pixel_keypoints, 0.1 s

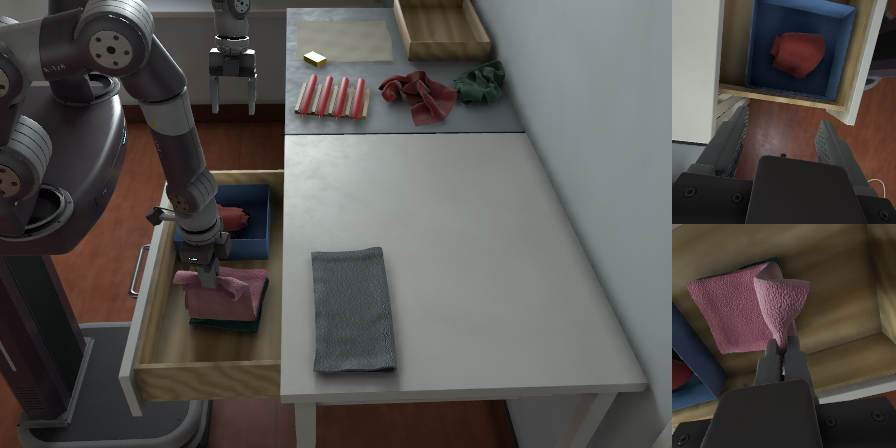R -234 100 1156, -1 70 72, -16 70 -69, 8. L -227 -259 1376, -5 89 44, -100 -3 -6, 69. Base. Camera 1015, 2 -74 -67

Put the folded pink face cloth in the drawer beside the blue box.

R366512504377573501373586504 L396243500377324500417326500 B500500500
